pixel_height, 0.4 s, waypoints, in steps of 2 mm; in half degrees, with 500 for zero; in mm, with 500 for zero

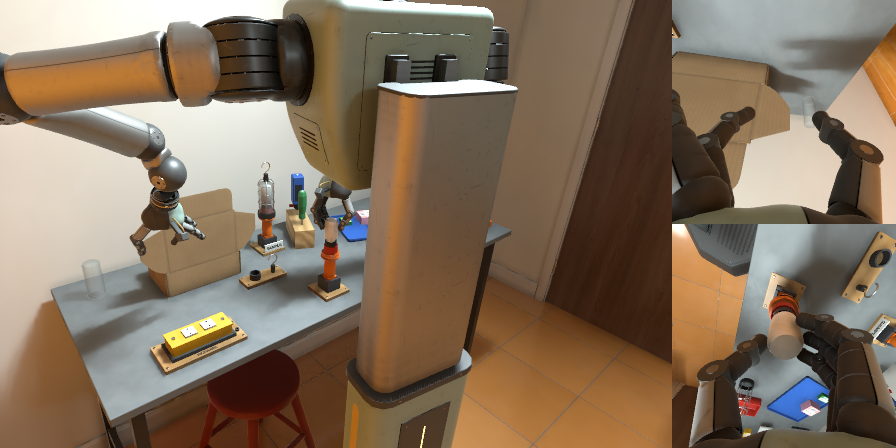R 16 544 1139, -2 100 -1, -90 -1 43, 37, tips 0 -26 145, 23 21 146, 0 28 146, -23 21 146. L -410 542 971, -30 91 30, -72 -1 -70, 63, tips 0 41 145, 23 -102 129, 0 -40 146, -23 -102 129. Camera 1518, 2 43 90, 100 -5 0

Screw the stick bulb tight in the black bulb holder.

R331222487500413500514t500492500i500510501m500505500r500511501 L158244488500500500501t500500500i500501501m500500500r500501501
